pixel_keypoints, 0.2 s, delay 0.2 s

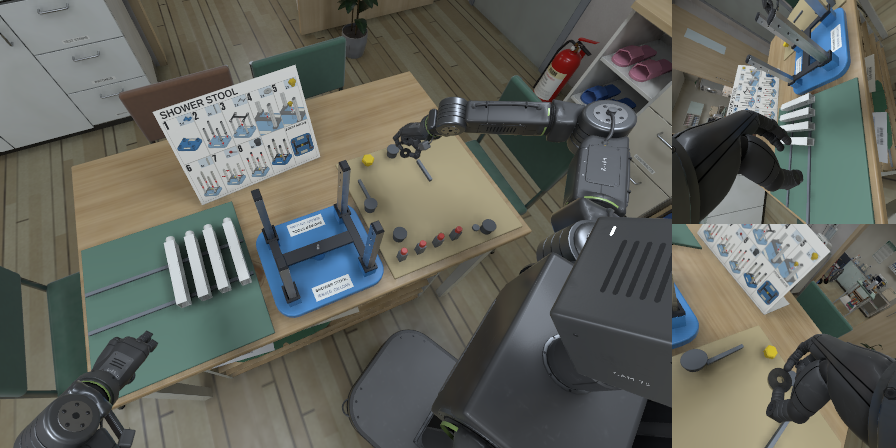R 199 -203 978, 2 56 83, -67 -61 43, 15, tips 14 20 91, 14 57 92, 5 38 53, -9 35 47, -18 35 43. L -369 253 640, -34 33 88, -38 81 -45, 35, tips 13 -16 105, 20 -63 106, 5 -63 106, -8 -34 56, -18 -33 50. Base. Camera 1683, 2 -47 -88

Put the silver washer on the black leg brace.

R558355384556411403550406395t500504498i501494497r500500500l500500500 L291702500t500500500r500500500l500500499 B500500500
